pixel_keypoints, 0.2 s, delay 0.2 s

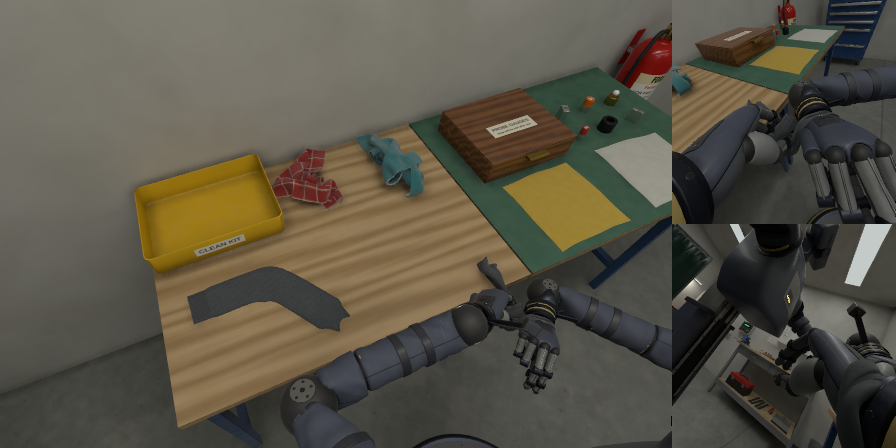R 395 322 770, -42 90 -10, -24 -21 -95, 10, tips 15 35 124, 23 59 125, 6 59 125, -10 40 66, -22 39 60. L 381 221 852, 50 62 60, -34 78 -52, 0, tips 25 -56 117, 23 -94 127, 5 -41 122, -10 -43 56, -22 -42 51. Base. Camera 875, -1 -59 -81

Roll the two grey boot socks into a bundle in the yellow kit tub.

R720660490694738492696743500t500500500i500500500m500500500r499500500l500499500 L655607499667653499668641499t492503501i500500500m500501499r500500500l500500500 B482500500
